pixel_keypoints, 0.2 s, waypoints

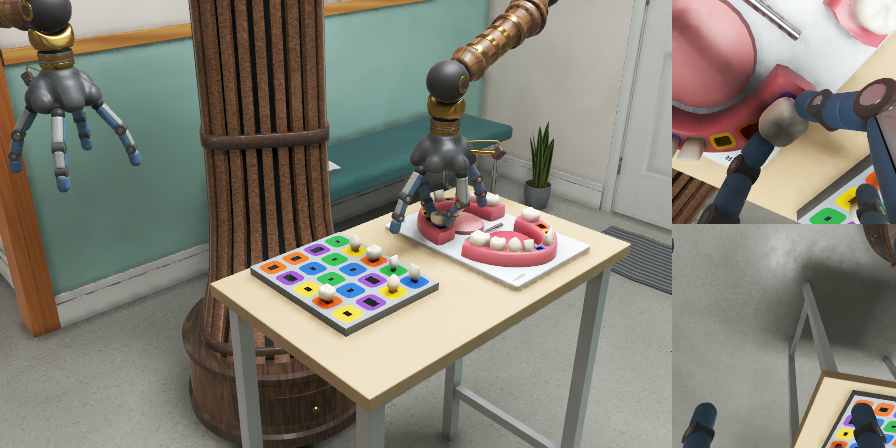R -496 -119 1326, 2 90 43, 99 -7 11, 195, tips 0 -110 179, 109 0 179, 0 109 179, -109 0 179. L 219 -21 1465, 1 90 43, 52 36 -77, 30, tips 0 25 178, 116 0 177, 0 -25 178, -116 0 177. Base. Camera 689, -2 -90 -43

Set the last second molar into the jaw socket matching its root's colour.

R229315500 L605412505607495509597486501t500487494i500500500m500519490r499500500 B500500500
